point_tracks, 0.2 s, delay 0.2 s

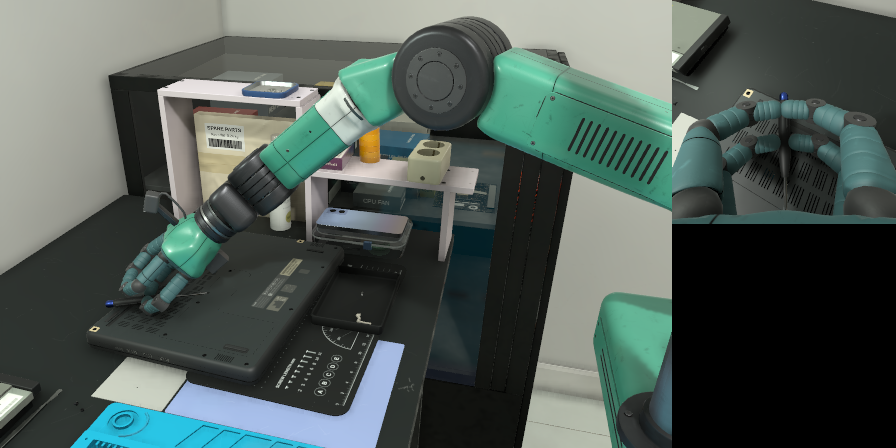R -286 98 829, -76 63 19, -13 -43 89, 0, tips 18 -8 130, 18 5 131, -18 12 131, -18 -12 131. Camera 1280, 0 -90 -44
0: (193.1, 240.0, 0.806)
1: (131.4, 296.5, 0.820)
2: (133.8, 288.9, 0.838)
3: (0.018, -0.008, 0.130)
4: (0.018, 0.005, 0.131)
5: (-0.018, 0.012, 0.131)
6: (-0.018, -0.012, 0.131)

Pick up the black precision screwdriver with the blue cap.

0: (222.5, 238.5, 0.787)
1: (158.8, 296.4, 0.801)
2: (160.7, 288.6, 0.819)
3: (0.018, -0.007, 0.129)
4: (0.018, 0.002, 0.129)
5: (-0.018, 0.009, 0.129)
6: (-0.018, -0.009, 0.129)
